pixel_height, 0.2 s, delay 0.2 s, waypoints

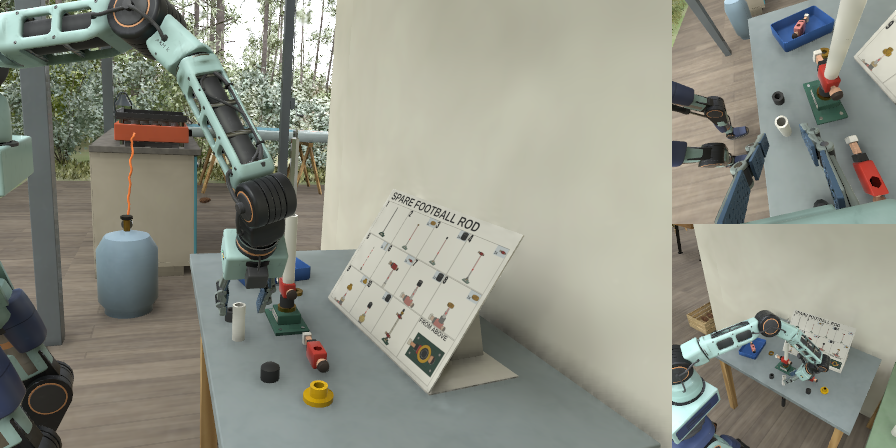R -144 363 854, -20 80 57, 95 0 33, 56. Base. Camera 453, 2 23 97, 100 -7 0

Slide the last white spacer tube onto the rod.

R237310070499500500500 B500500500
